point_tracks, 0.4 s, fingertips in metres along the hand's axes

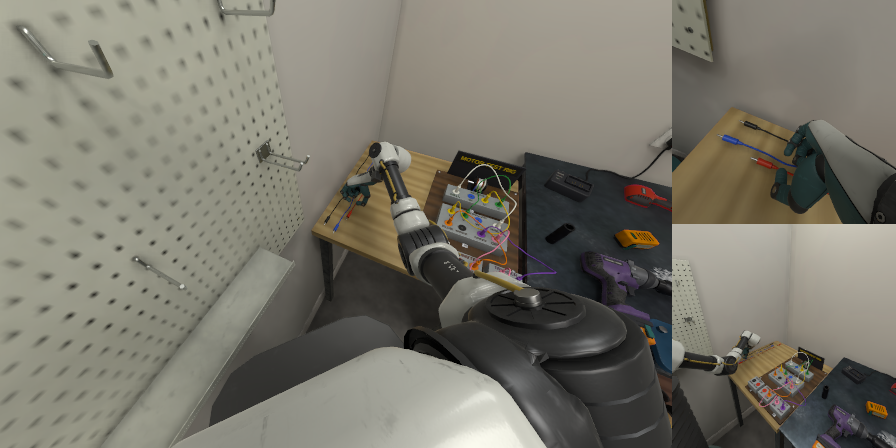R 65 -74 825, -10 79 61, -86 -37 34, 10, tips 18 29 106, 18 65 108, 6 43 75, -10 40 66, -21 39 59. Base. Head -22 53. Camera 666, 0 -59 -81
0: (357.9, 172.8, 0.753)
1: (356.1, 204.3, 0.820)
2: (349.0, 201.6, 0.830)
3 thumb: (0.018, 0.029, 0.106)
4 index: (0.018, 0.065, 0.108)
5 middle: (0.006, 0.043, 0.075)
6 ring: (-0.010, 0.040, 0.066)
7 little: (-0.021, 0.039, 0.059)
base: (0.000, 0.000, 0.000)
head: (-0.382, 0.931)

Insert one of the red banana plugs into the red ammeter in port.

0: (356.4, 182.4, 0.774)
1: (353.1, 213.4, 0.835)
2: (345.8, 210.6, 0.843)
3 thumb: (0.018, 0.029, 0.107)
5 middle: (0.006, 0.044, 0.074)
7 little: (-0.021, 0.039, 0.060)
